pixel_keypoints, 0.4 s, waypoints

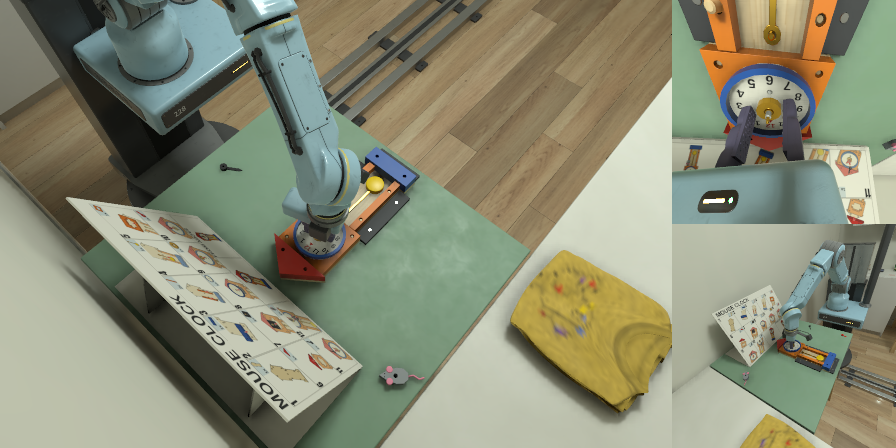R -14 19 898, -1 46 89, 91 37 -18, 33. Base. Camera 1610, 1 -46 -89

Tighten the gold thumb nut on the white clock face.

R492459502479508497505510507 B500500500
